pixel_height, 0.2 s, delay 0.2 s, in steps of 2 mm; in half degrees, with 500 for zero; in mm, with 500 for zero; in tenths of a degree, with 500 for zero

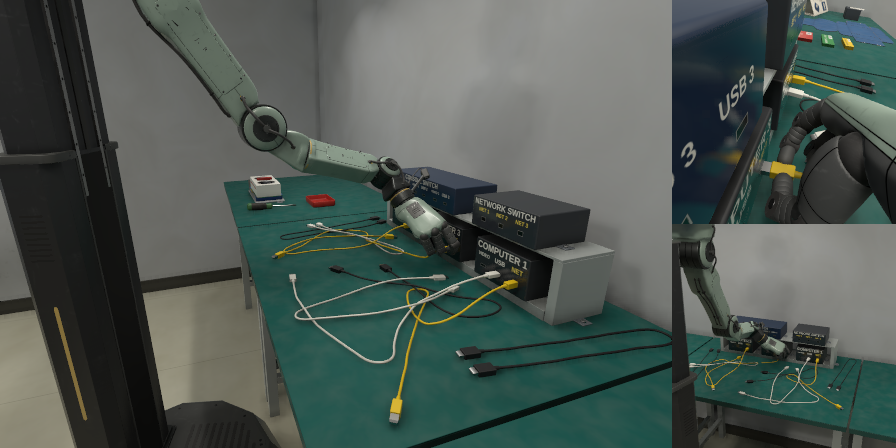R 274 370 910, 45 89 9, 23 -2 -97, 0, tips 24 42 128, 29 69 130, 8 54 76, -14 52 67. Base. Camera 1211, -1 30 95, 100 2 0

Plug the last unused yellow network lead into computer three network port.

R439253420500500500499t502508496i497491494m500500499r500500500 B500500500
